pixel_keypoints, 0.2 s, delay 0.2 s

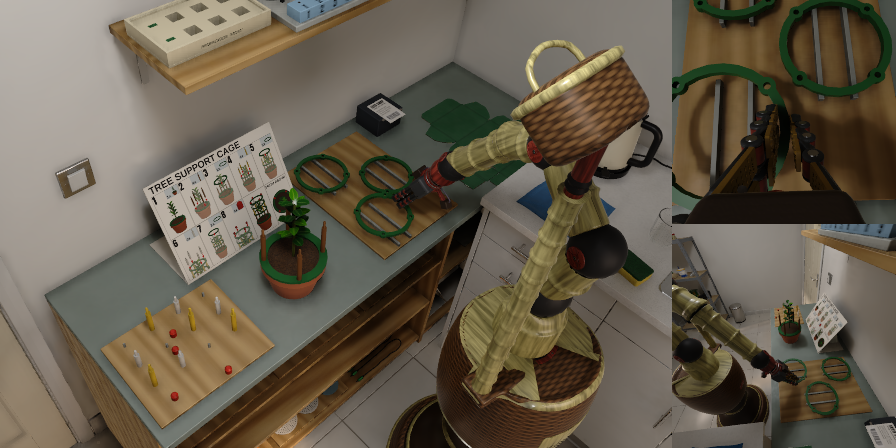R 201 -77 1946, -41 28 87, 72 -49 49, 13. Camera 1463, 6 -66 -75

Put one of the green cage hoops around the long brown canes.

R577414455553441457557435455
